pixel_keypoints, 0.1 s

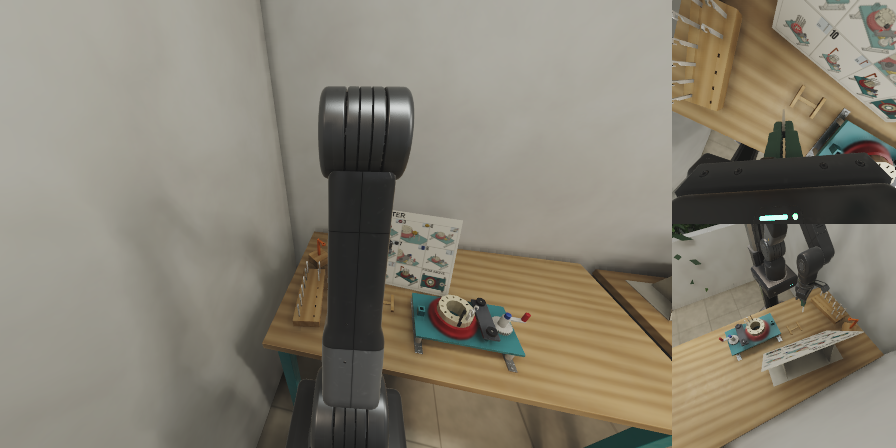R 110 152 751, -1 82 58, 91 -22 34, 4. Base. Camera 1562, 0 -82 -57

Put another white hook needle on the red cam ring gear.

R555523490548567492552565490 B500500500
